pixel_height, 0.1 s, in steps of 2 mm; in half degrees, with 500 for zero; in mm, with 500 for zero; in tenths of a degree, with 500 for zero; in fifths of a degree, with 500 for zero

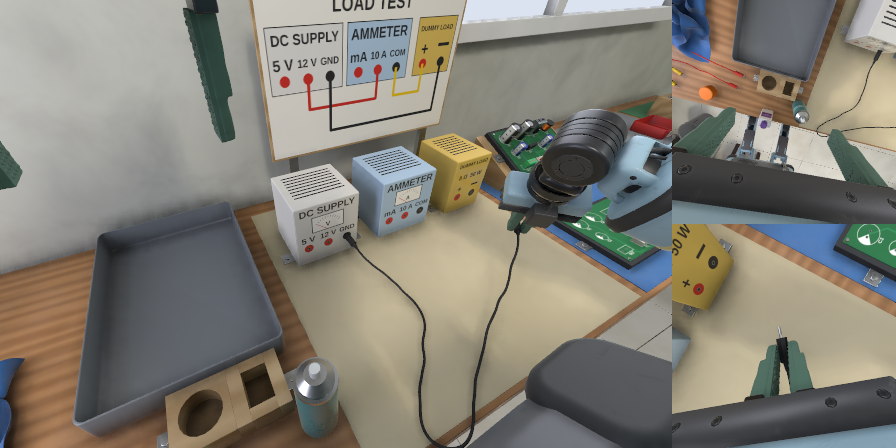R 338 360 429, 15 91 38, 94 0 -35, 12. L -132 79 177, 0 100 0, 87 0 50, 110. Base. Head -30 40. Camera 1240, 0 64 77, 100 0 0

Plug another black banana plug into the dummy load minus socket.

R508209442501469500489 L121138580 B500500500
